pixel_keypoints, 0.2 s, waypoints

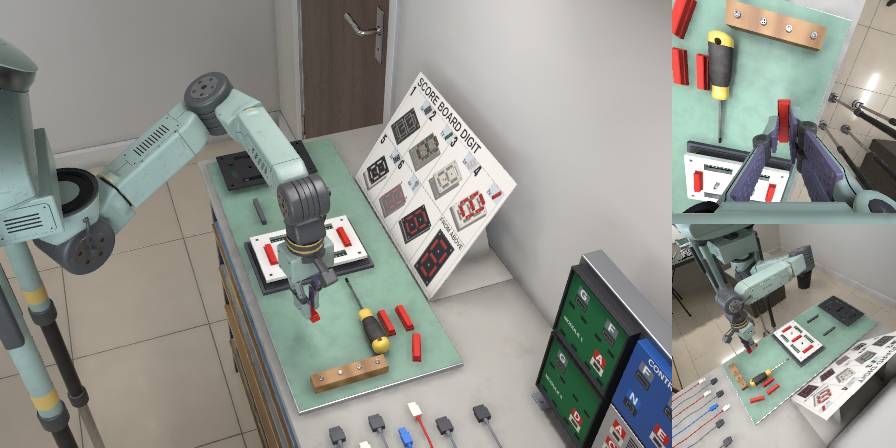R -51 142 1343, 0 74 67, -84 37 -40, 11. Base. Camera 1115, 0 -74 -67

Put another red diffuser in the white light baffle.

R466522521473585521463597520
